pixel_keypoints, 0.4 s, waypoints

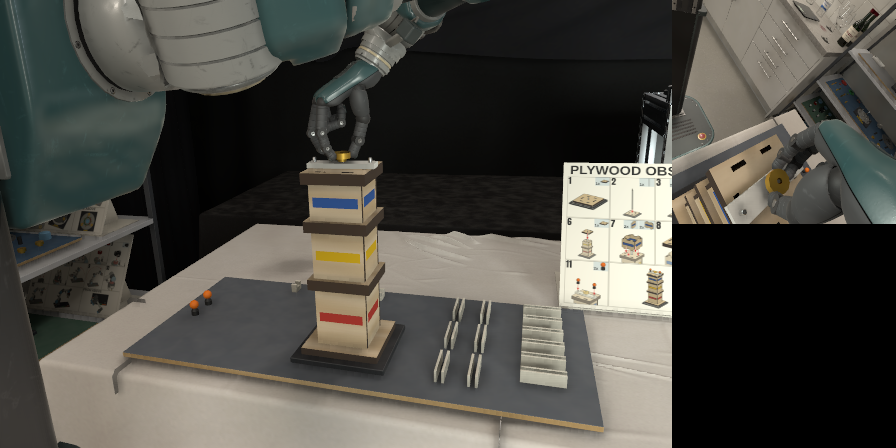R 9 -115 864, 5 96 28, -98 10 -15, 19, tips 13 30 124, 24 64 126, 6 63 125, -10 40 61, -21 40 55. Base. Camera 498, -5 -96 -29

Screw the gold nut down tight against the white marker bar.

R501271498511390487499389510t504513496i499493498m500496498r500501497l500500498 B500500500
